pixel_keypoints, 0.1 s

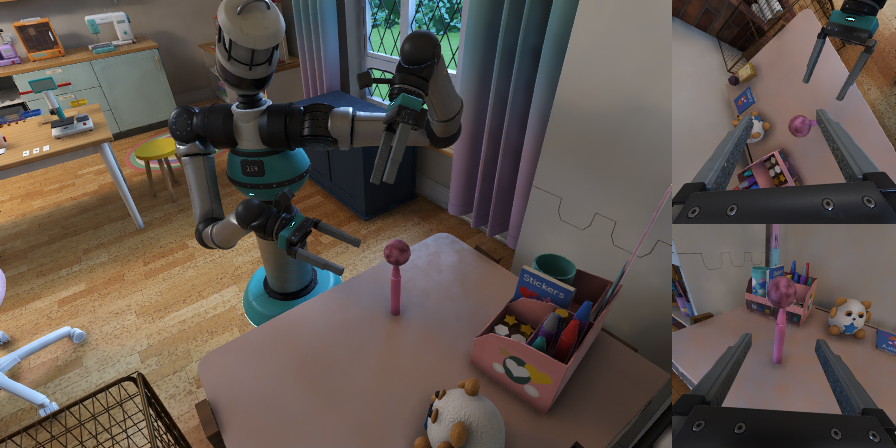R 22 64 772, 90 37 -23, -41 56 -72, 80. L 83 -84 676, -28 96 5, -15 -9 98, 80. Camera 645, -8 -80 -59

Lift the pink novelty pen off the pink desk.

R471513493532525495514570494 L559327485537428494547427492
